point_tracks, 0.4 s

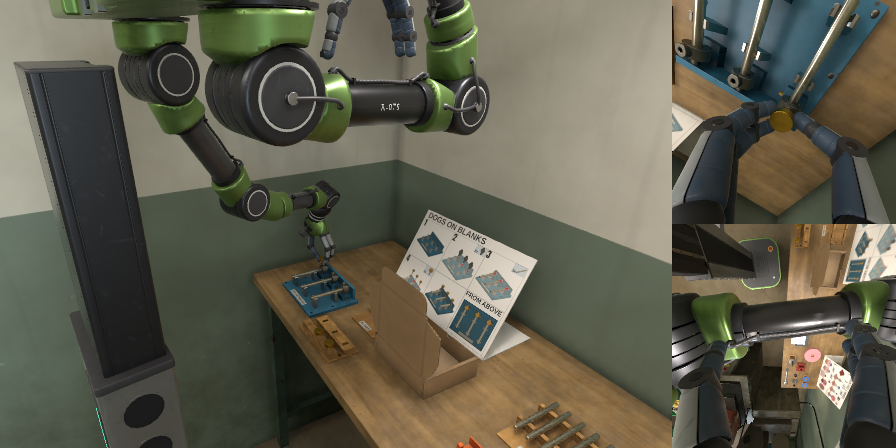R 48 -257 635, 0 92 39, 80 -24 55, 126, tips 0 -75 146, 12 74 147, -12 74 147. L -46 118 1522, 19 96 22, -74 -1 67, 16, tips 0 18 145, 12 -16 146, -12 -15 146. Base. Camera 1642, 0 -92 -39
0: (370.9, -50.1, 0.588)
1: (327.7, 46.7, 0.595)
2: (404.1, 45.5, 0.676)
3: (0.000, -0.075, 0.146)
4: (0.012, 0.074, 0.147)
5: (-0.012, 0.074, 0.147)
10: (315.0, 224.1, 1.495)
11: (318.0, 256.7, 1.534)
12: (325.5, 257.3, 1.510)
13: (0.000, 0.018, 0.145)
14: (0.012, -0.016, 0.146)
15: (-0.012, -0.015, 0.146)
base: (0.000, 0.000, 0.000)

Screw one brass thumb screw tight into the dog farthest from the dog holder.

0: (370.9, -50.3, 0.587)
1: (327.6, 46.7, 0.594)
2: (404.1, 45.5, 0.675)
10: (324.0, 222.8, 1.503)
11: (323.2, 256.0, 1.533)
12: (321.9, 257.4, 1.512)
13: (0.000, 0.004, 0.140)
14: (0.012, -0.007, 0.143)
15: (-0.012, -0.007, 0.143)
